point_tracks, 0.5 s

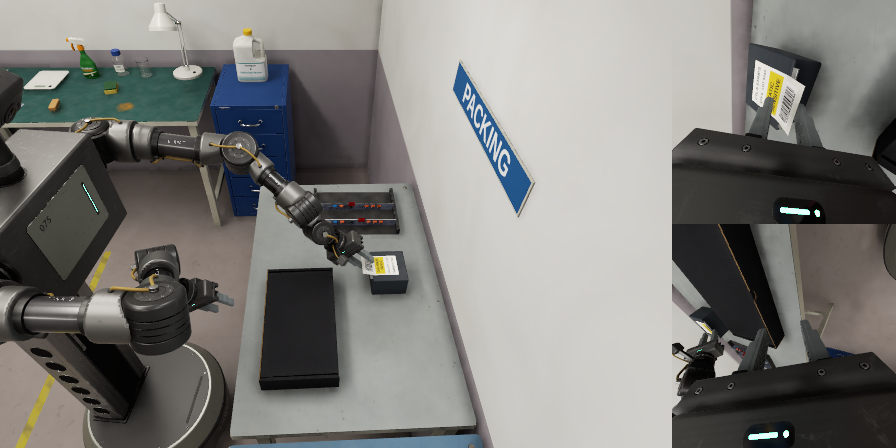R -312 222 1119, 47 38 79, -86 39 33, 45. L 93 118 1275, 69 48 54, -72 51 47, 30. Base. Camera 1086, 2 -70 -71
0: (187.7, 293.6, 1.023)
1: (230.3, 300.2, 1.108)
2: (212.0, 308.0, 1.130)
10: (338.3, 243.2, 1.211)
11: (358.7, 264.6, 1.287)
12: (370.9, 257.1, 1.264)
base: (0.000, 0.000, 0.000)

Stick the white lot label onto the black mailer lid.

0: (188.1, 293.7, 1.024)
1: (230.7, 300.3, 1.109)
2: (212.4, 308.1, 1.130)
10: (337.9, 242.6, 1.209)
11: (362.2, 261.5, 1.278)
12: (367.1, 258.4, 1.269)
